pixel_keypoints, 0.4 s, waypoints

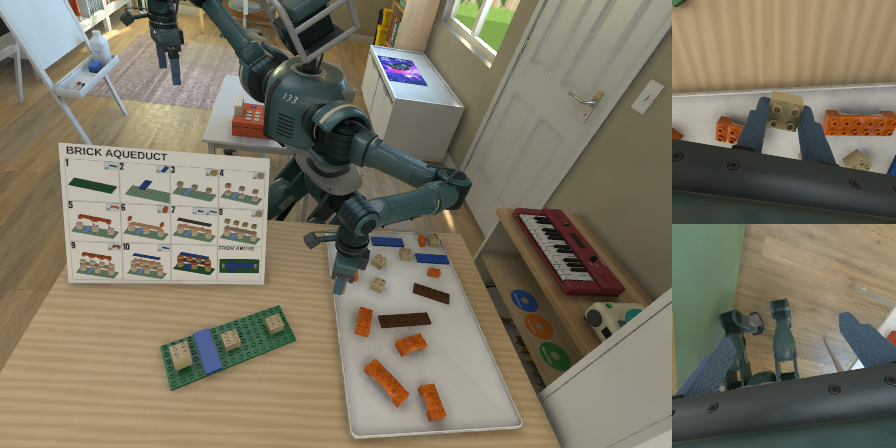R -476 -435 1045, -17 73 66, -57 -62 54, 110. L 8 137 847, -17 73 66, 17 -64 75, 30. Base. Camera 1526, 17 -73 -66

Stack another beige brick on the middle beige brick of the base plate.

R328204500 L447556373441608373443620399 B500500500
